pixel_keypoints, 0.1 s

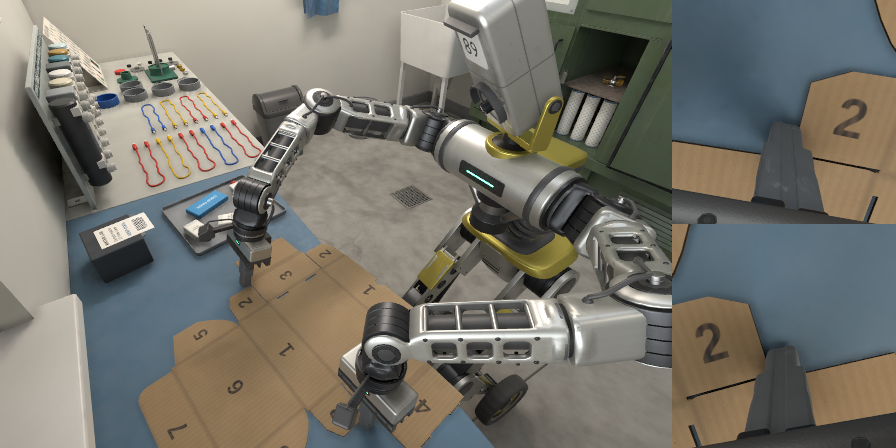R -199 122 816, -19 84 50, -60 -50 62, 0. L 50 309 587, -8 82 57, -65 -47 60, 0. Base. Camera 1428, -2 -77 -64

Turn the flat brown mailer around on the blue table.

R423500530426568538422559538 L539705532524760534534779529 B500500500
